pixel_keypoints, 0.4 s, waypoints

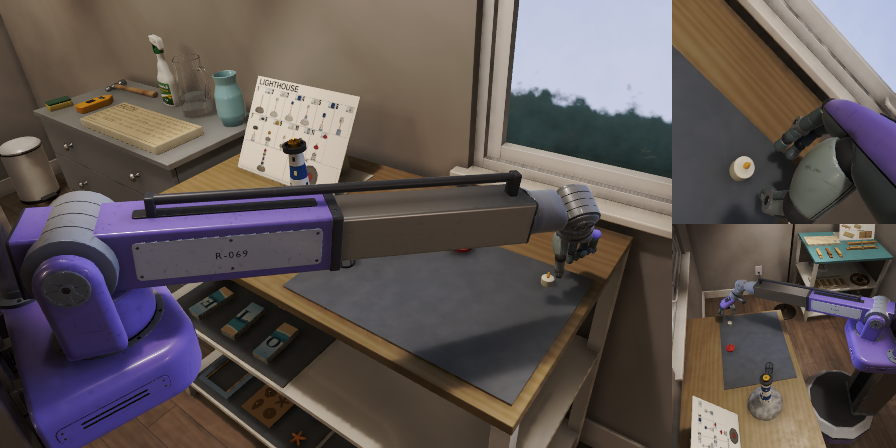R 468 83 1090, 8 84 54, 53 -50 69, 39, tips 15 20 122, 23 74 123, 6 75 123, -9 31 78, -18 32 71. Camera 1565, -9 -84 -54

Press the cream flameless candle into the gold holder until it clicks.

R730486504718572502725546506t500500500i500500500m500500500r500500499l501500501
